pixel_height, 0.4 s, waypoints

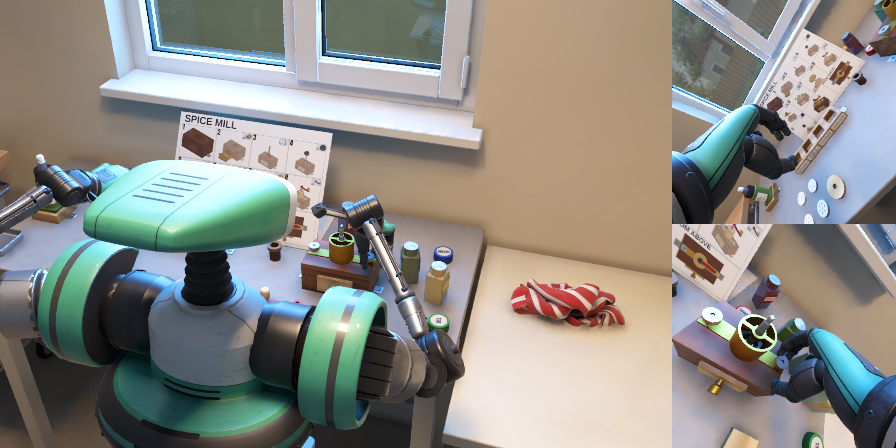R 72 960 1267, 0 100 1, 28 -1 96, 39, tips 15 23 124, 26 76 126, 8 79 127, -10 40 66, -22 40 59. L -451 815 1266, -6 89 45, -55 34 -76, 33, tips 16 -23 124, 24 -70 125, 6 -71 125, -10 -40 66, -21 -39 60. Base. Camera 1064, 0 57 83, 100 0 0

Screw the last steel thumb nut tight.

R369254101499487500491t500500500i497492499m499491499r500500500l500500499 L126203250500500500501t500501500i500499500m500500500r500500500l500500500 B500499498
